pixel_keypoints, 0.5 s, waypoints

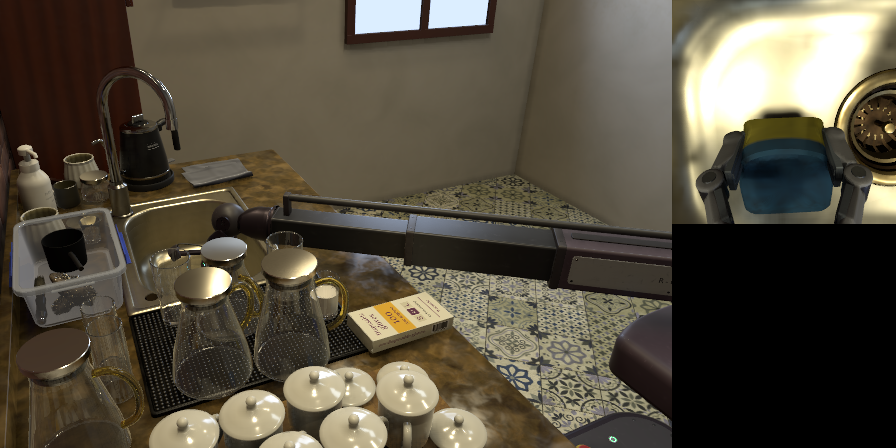R -296 165 1267, -35 89 29, -43 -43 79, 49. Camera 1454, 1 -88 -48

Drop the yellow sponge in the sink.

R383539500372625493362593506
